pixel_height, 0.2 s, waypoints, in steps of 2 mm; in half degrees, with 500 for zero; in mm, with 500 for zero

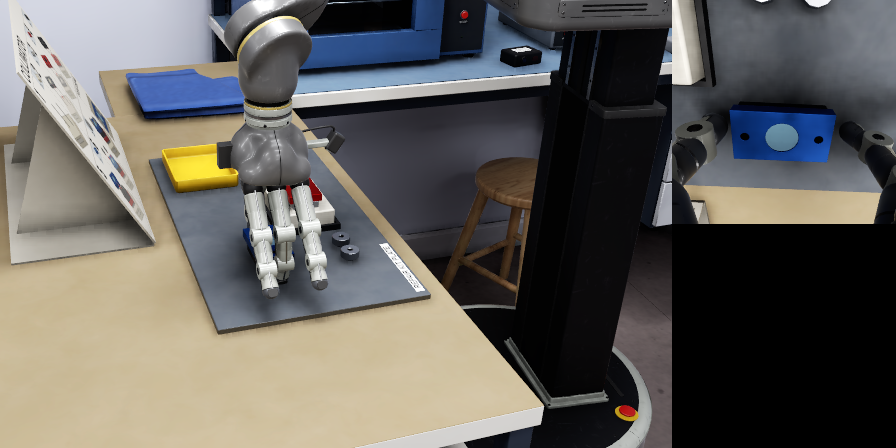R -70 580 1031, 0 100 0, 34 0 -94, 103, tips 0 -64 176, 30 124 158, 0 62 178, -30 118 163. Camera 1458, 2 47 88, 100 -3 0

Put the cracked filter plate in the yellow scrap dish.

R267237444500500500501t500499500i500500500m500500500r500507493
